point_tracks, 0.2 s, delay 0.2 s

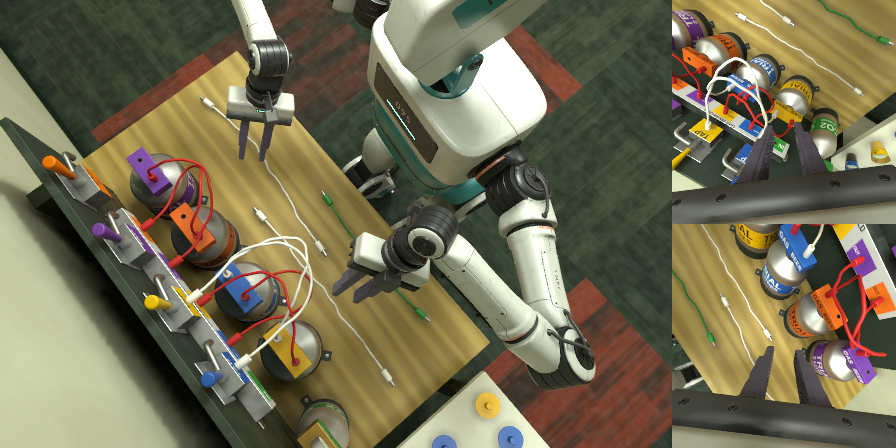R -186 -157 1123, -25 55 80, -97 -7 -25, 32. L 23 125 936, -45 44 77, 88 36 31, 32. Base. Camera 1354, 0 -23 -97
0: (258.1, 112.9, 1.027)
1: (263.0, 153.3, 1.130)
2: (239.1, 150.7, 1.116)
10: (381.6, 266.5, 0.843)
11: (359.7, 295.4, 0.944)
12: (334.9, 286.4, 0.928)
base: (0.000, 0.000, 0.000)

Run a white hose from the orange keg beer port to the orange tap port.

0: (252.3, 97.6, 1.063)
1: (257.7, 127.2, 1.179)
2: (235.1, 129.0, 1.162)
10: (376.7, 223.6, 0.917)
11: (369.4, 258.7, 1.017)
12: (344.3, 256.3, 1.004)
